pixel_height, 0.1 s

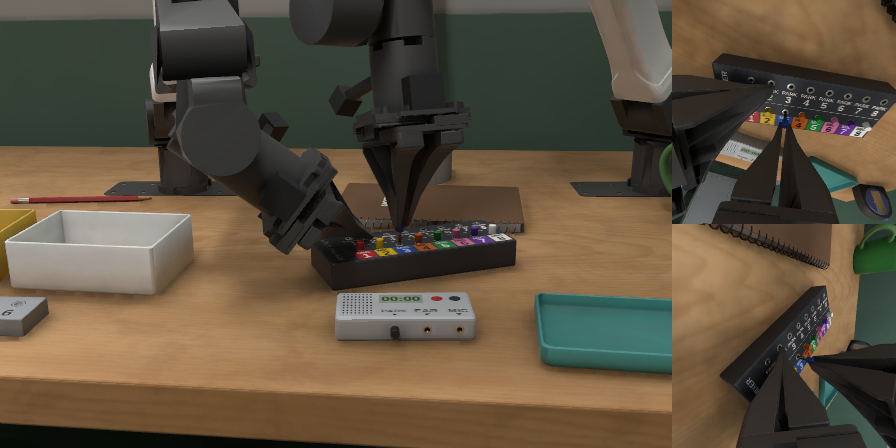R 20 228 698, 78 62 10, 62 -78 6, 0. L 54 207 677, 7 97 -25, 96 -1 26, 5. Camera 263, -1 30 95, 100 2 0

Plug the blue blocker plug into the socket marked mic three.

R361229035 L399221049500500500495
